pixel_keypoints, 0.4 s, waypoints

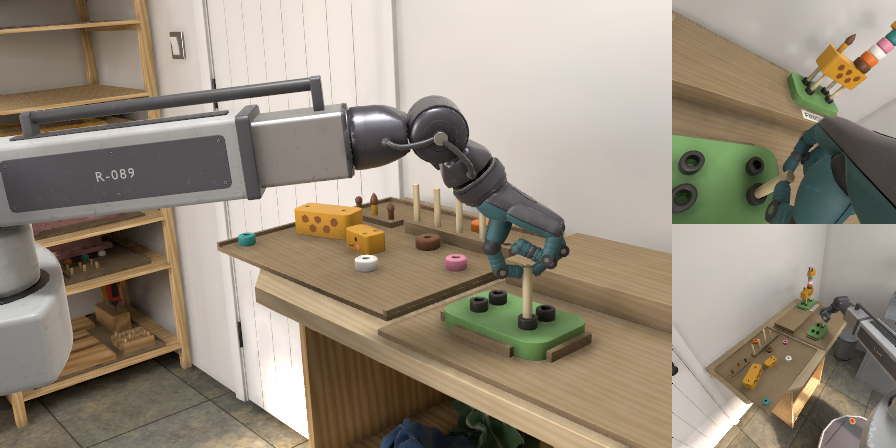R 237 70 976, 7 96 27, 100 -8 5, 0, tips 18 35 104, 19 60 104, 7 32 70, -8 29 65, -17 31 57. Base. Camera 447, -6 -96 -27

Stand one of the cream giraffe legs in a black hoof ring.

R689438499679580499699577499t500493501i499506501m499501506r500500504l500500504 B500500500
